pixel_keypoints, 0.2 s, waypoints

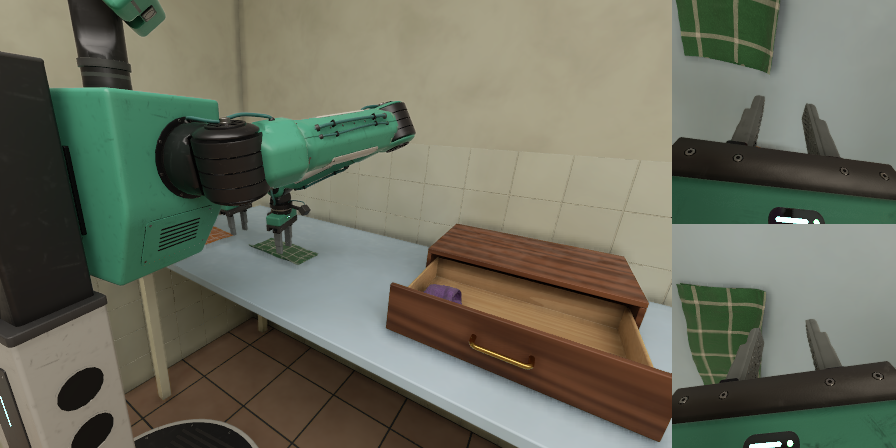R -168 72 1019, 0 92 39, -36 36 -86, 46. L -357 19 1155, 2 92 39, -56 33 -76, 42. Base. Camera 462, 4 -95 -31

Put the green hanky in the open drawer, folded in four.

R446467518450514515443526500 L395447533391497525404491525 B500500500
